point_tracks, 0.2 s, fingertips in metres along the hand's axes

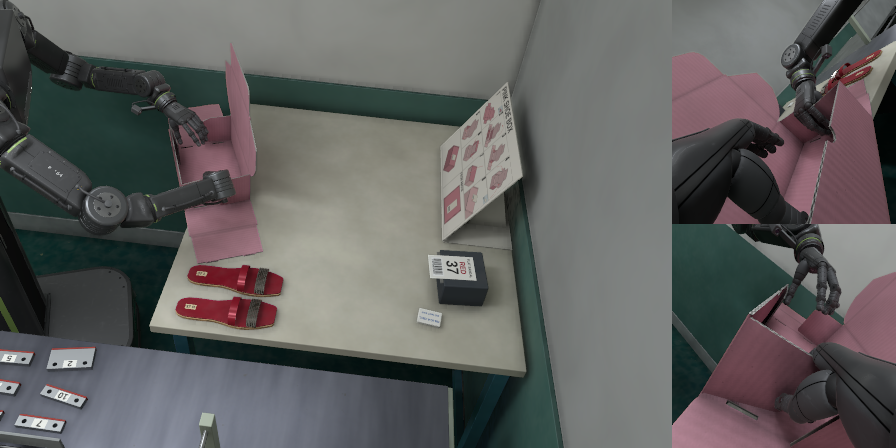R -358 -80 1757, -22 55 80, -16 -83 53, 0, tips 9 39 103, 18 45 106, 3 50 107, -11 39 102, -23 41 92. L -424 -238 1814, 29 83 47, -73 -13 67, 81, tips 14 7 103, 18 -89 104, 3 -89 105, -10 -90 102, -24 -88 86. Base. Camera 2045, 6 -70 -71
0: (209.8, 167.9, 1.661)
1: (207.4, 197.5, 1.752)
2: (207.0, 191.7, 1.762)
3 thumb: (0.009, 0.039, 0.103)
4 index: (0.018, 0.045, 0.106)
5 middle: (0.003, 0.050, 0.107)
6 ring: (-0.011, 0.039, 0.102)
7 little: (-0.023, 0.041, 0.092)
10: (171.7, 102.5, 1.757)
11: (178.8, 140.1, 1.847)
12: (198.9, 141.6, 1.780)
13 thumb: (0.014, 0.007, 0.103)
14 index: (0.018, -0.089, 0.104)
15 middle: (0.003, -0.089, 0.105)
16 ring: (-0.010, -0.090, 0.102)
17 little: (-0.024, -0.088, 0.086)
base: (0.000, 0.000, 0.000)

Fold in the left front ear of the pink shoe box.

0: (210.5, 171.1, 1.668)
1: (207.5, 200.6, 1.758)
2: (207.2, 194.8, 1.769)
3 thumb: (0.020, 0.076, 0.076)
4 index: (0.016, 0.020, 0.092)
5 middle: (0.004, 0.033, 0.098)
10: (170.5, 103.4, 1.755)
11: (177.6, 141.0, 1.845)
12: (197.9, 142.4, 1.779)
13 thumb: (0.018, 0.007, 0.102)
16 ring: (-0.011, -0.090, 0.102)
